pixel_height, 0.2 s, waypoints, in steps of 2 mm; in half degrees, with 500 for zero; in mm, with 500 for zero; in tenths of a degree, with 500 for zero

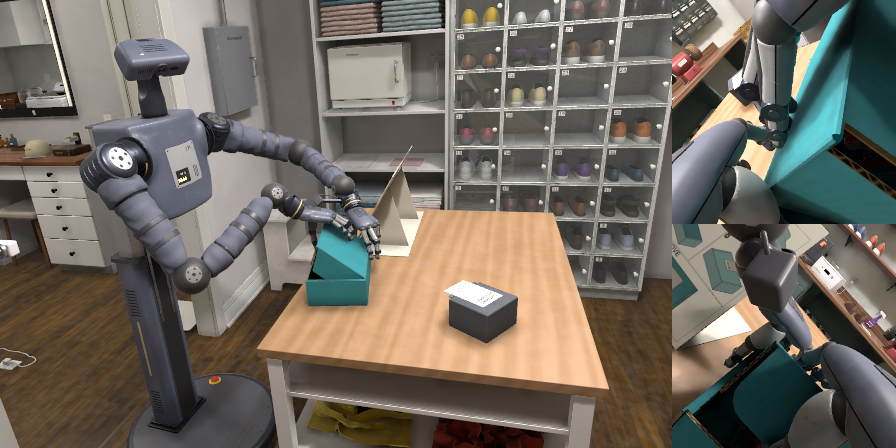R -53 572 1358, 27 96 -1, 95 -26 15, 91, tips 16 -1 125, 20 106 124, 4 104 125, -13 99 122, -28 99 105. L 40 624 1381, 6 98 -19, -49 19 85, 96, tips 15 12 123, 23 -98 126, 6 -106 125, -10 -40 66, -22 -39 60. Base. Camera 1523, -3 36 93, 100 7 0

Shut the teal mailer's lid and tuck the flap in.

R331245469499500512493t498502501i502493503m500499501r500500500 L362252448500501500499t499500500i501507501m500500500r500500500l500500500 B500500500
